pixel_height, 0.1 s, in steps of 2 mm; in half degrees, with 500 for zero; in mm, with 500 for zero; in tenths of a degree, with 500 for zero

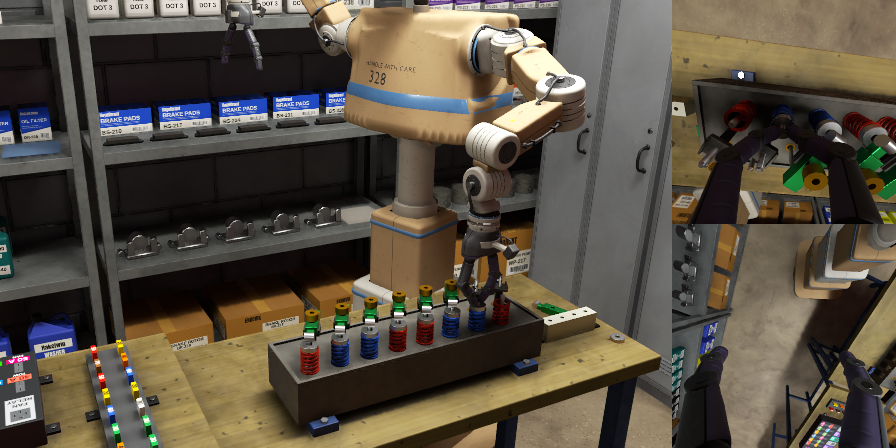R -249 249 1860, 0 100 0, 71 0 -71, 126, tips 0 -74 146, 0 74 147. L 278 615 1215, 0 100 -1, -82 0 -57, 6, tips 0 11 144, 0 -11 145. Base. Camera 1582, 0 35 93, 100 0 0

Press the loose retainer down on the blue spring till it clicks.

R241061667500500500500 L482289491501500500524t500514502i500486502 B500500500
